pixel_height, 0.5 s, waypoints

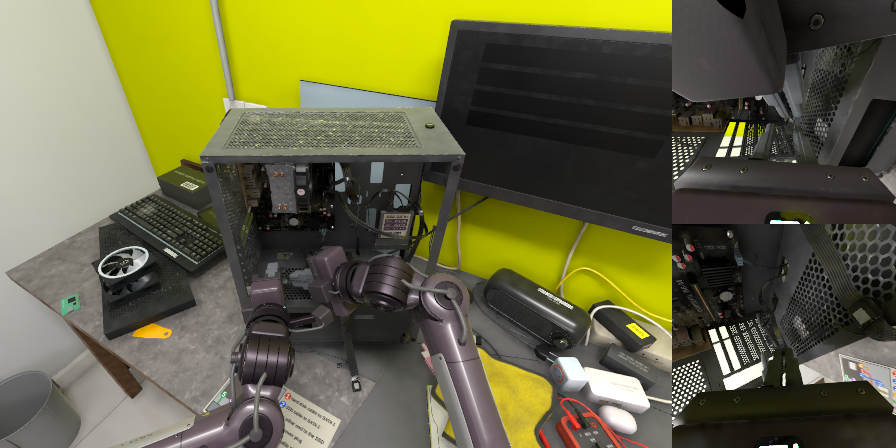R -71 472 434, -72 49 50, 32 87 -38, 4. L -120 475 445, -11 22 97, 8 97 -22, 26. Base. Head 0 38. Camera 680, 0 61 79, 100 0 0

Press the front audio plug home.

R298278208500500500496 L280272199522505485500
